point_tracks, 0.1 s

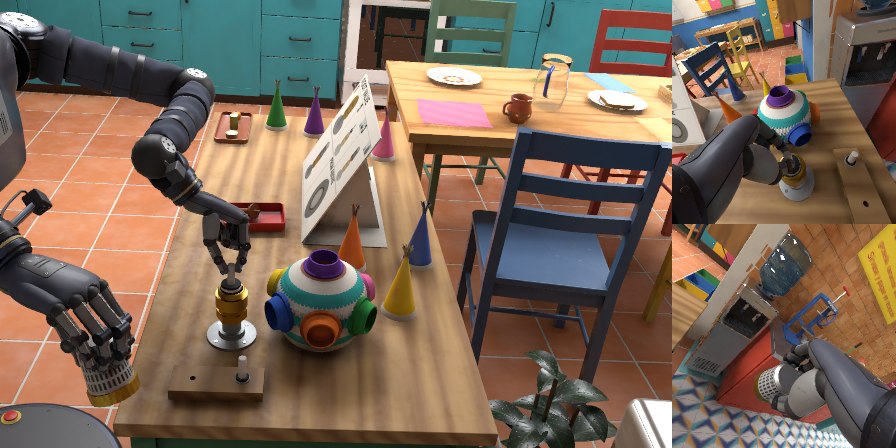R -270 147 794, 26 92 29, 91 -14 -38, 41, tips 15 20 124, 21 76 125, 4 76 125, -12 71 122, -28 73 110. L -180 71 1188, 8 99 12, -94 12 -33, 1, tips 15 -36 124, 16 -58 125, 6 -45 62, -10 -43 56, -22 -42 51. Base. Camera 1615, 7 -86 -50
0: (58.7, 256.6, 0.759)
1: (77.3, 354.0, 0.806)
2: (119.5, 350.3, 0.782)
3: (0.015, 0.020, 0.124)
4: (0.021, 0.076, 0.125)
5: (0.004, 0.076, 0.125)
6: (-0.012, 0.071, 0.122)
7: (-0.028, 0.073, 0.110)
10: (222.6, 194.8, 1.173)
11: (223.6, 265.6, 1.184)
12: (235.5, 264.0, 1.191)
13: (0.015, -0.036, 0.124)
14: (0.016, -0.058, 0.125)
15: (0.006, -0.045, 0.062)
16: (-0.010, -0.043, 0.056)
17: (-0.022, -0.042, 0.051)
base: (0.000, 0.000, 0.000)

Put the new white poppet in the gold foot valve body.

0: (58.5, 256.3, 0.759)
1: (82.1, 353.2, 0.803)
2: (114.1, 350.4, 0.785)
3: (0.018, 0.049, 0.116)
4: (0.019, 0.057, 0.121)
5: (0.004, 0.067, 0.122)
10: (222.6, 197.4, 1.176)
11: (223.8, 268.1, 1.187)
12: (235.4, 266.5, 1.194)
13: (0.018, -0.052, 0.118)
14: (0.019, -0.043, 0.119)
16: (-0.011, -0.043, 0.056)
